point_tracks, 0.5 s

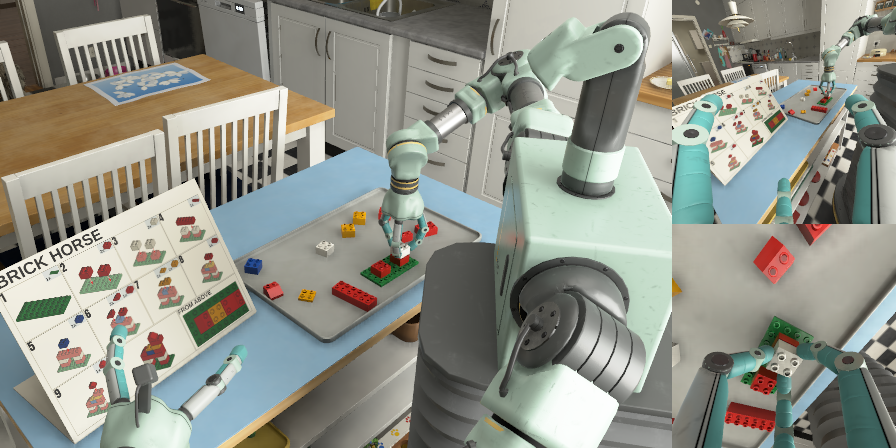R 145 50 1420, 0 85 53, 68 39 -62, 31, tips 0 -21 145, 22 12 146, -20 12 146. L -191 180 756, 7 -41 91, 93 -31 -21, 142, tips 0 82 147, 71 -41 147, -71 -41 147. Base. Camera 1676, 1 -84 -54
0: (402.3, 199.2, 1.356)
1: (390.9, 240.8, 1.435)
2: (407.6, 250.0, 1.404)
3: (0.000, -0.021, 0.145)
4: (0.022, 0.012, 0.146)
5: (-0.020, 0.012, 0.146)
10: (140.7, 445.5, 0.647)
11: (236.2, 354.6, 0.739)
12: (118.4, 389.1, 0.773)
13: (0.000, 0.082, 0.147)
14: (0.071, -0.041, 0.147)
15: (-0.071, -0.041, 0.147)
base: (0.000, 0.000, 0.000)

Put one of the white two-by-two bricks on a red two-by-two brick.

0: (402.0, 201.7, 1.360)
1: (393.2, 244.5, 1.434)
2: (404.8, 250.9, 1.412)
3: (0.000, -0.016, 0.143)
4: (0.008, 0.007, 0.140)
5: (-0.007, 0.007, 0.140)
10: (140.6, 445.7, 0.647)
11: (236.2, 354.8, 0.739)
12: (118.3, 389.2, 0.773)
